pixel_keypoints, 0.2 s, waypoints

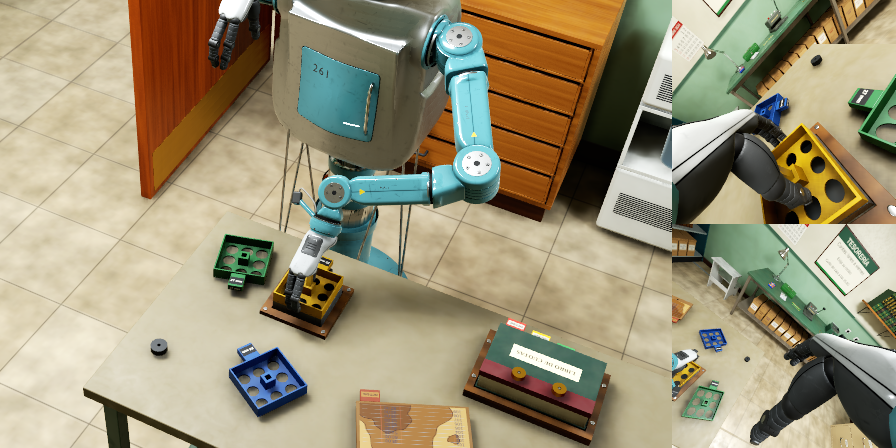R -181 -327 1807, -8 72 69, -49 57 -66, 96, tips 15 -12 123, 21 106 124, 4 106 125. L -69 137 2002, -7 74 67, 40 -59 70, 76, tips 15 -1 124, 21 -92 126, 4 -92 125. Base. Camera 1530, 9 -73 -68

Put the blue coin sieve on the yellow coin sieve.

L468531497475574496456615498t500500500i500501500m500500500
